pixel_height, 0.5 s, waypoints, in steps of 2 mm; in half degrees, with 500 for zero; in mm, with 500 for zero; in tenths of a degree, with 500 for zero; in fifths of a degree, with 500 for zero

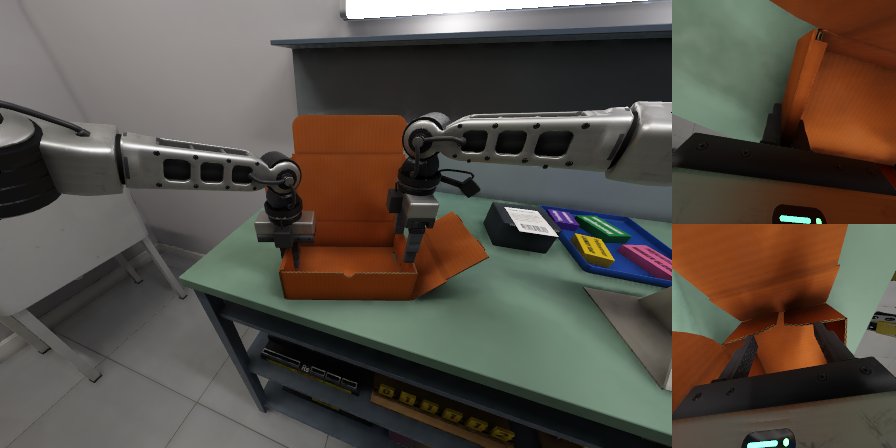R 140 292 362, 0 100 1, -2 1 -100, 79. L -98 353 366, 0 100 0, 100 0 -1, 9. Base. Head 0 34. Camera 1239, 0 56 83, 100 0 0

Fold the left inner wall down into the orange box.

R402242471500500500501 L290263440499500501515 B500500500 E500499
